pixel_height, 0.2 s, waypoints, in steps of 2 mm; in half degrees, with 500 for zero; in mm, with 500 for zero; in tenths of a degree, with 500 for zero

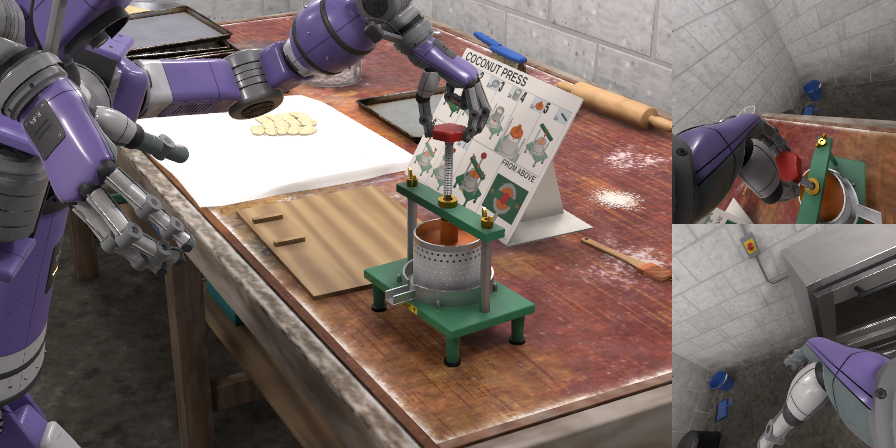R -145 354 881, 73 61 30, 10 34 -94, 96, tips 15 -12 123, 21 106 124, 4 106 125, -13 107 122. L 157 546 1600, -2 100 -2, -97 -1 26, 42, tips 15 -17 124, 24 -74 126, 7 -75 125, -10 -43 55. Base. Camera 1678, -1 40 92, 100 3 0

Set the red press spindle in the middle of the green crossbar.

R175195662 L449131565500500500485t504456484i498521494m499522493r500500500 B500500500
